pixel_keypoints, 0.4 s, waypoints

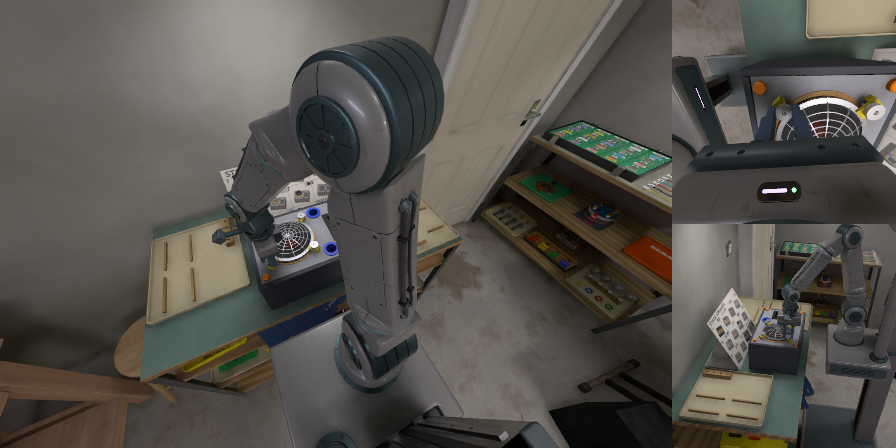R -183 97 634, 0 65 76, -46 -68 57, 22. Base. Camera 1598, 0 -64 -77

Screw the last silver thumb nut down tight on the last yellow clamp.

R424511499438561492432538506 B500500500
